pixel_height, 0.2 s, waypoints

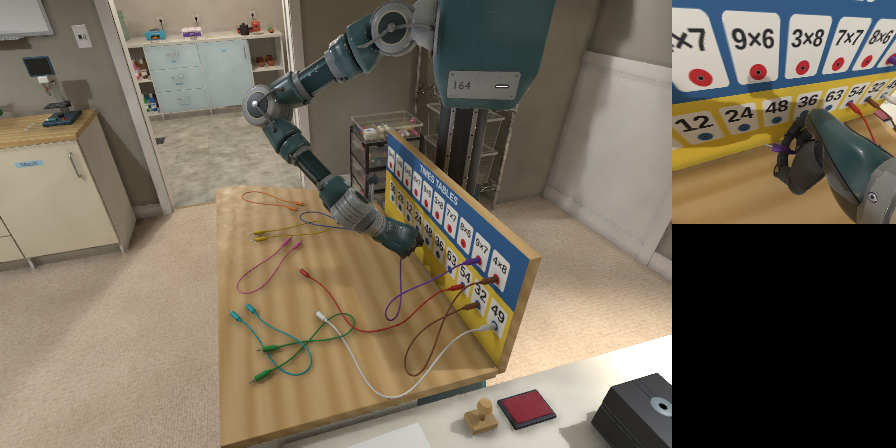R 158 613 820, 20 85 48, 92 -1 -38, 1, tips 18 34 106, 19 55 107, 7 45 63, -10 42 56, -22 42 51. Base. Camera 689, -2 55 84, 100 4 0

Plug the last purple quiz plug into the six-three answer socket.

R412257091502560498499t501509496i501491495m500499500r500500500l501499501 B500500500
